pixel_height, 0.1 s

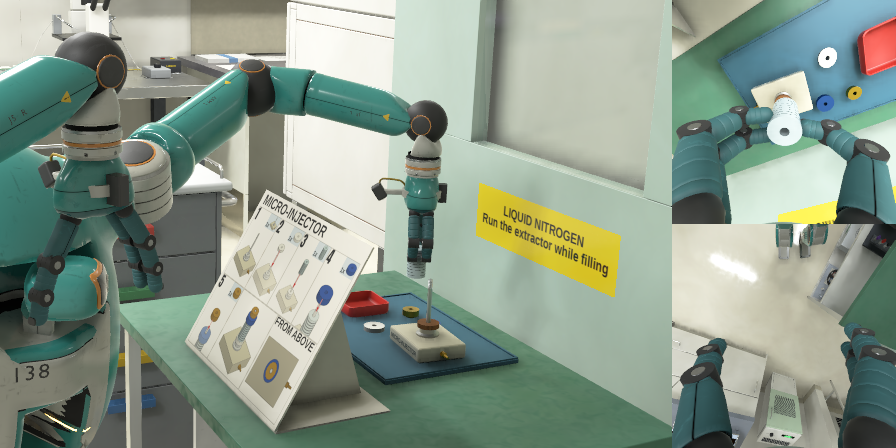R -238 370 1074, 0 100 0, 60 0 80, 126, tips 0 -75 146, 12 74 147, -12 74 147. L 156 526 1752, 0 100 0, 2 0 100, 23, tips 0 22 129, 12 -19 131, -12 -17 131. Base. Camera 696, 1 26 97, 100 -3 0

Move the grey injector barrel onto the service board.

R095292326 L397278134500500500485t500496498i500505498m500504498 B500500500
